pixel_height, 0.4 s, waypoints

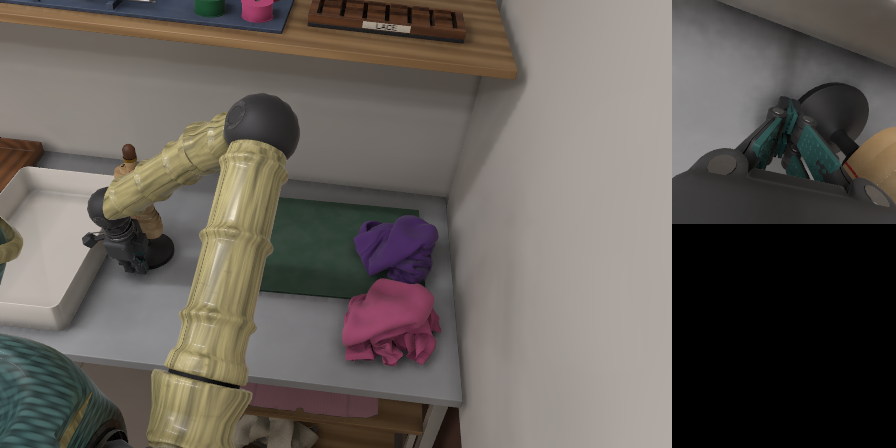R -403 1036 948, 3 98 20, 12 -20 97, 0. Base. Camera 1058, 5 67 74, 100 -8 0

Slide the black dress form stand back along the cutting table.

R127261072502503501500 B500500500
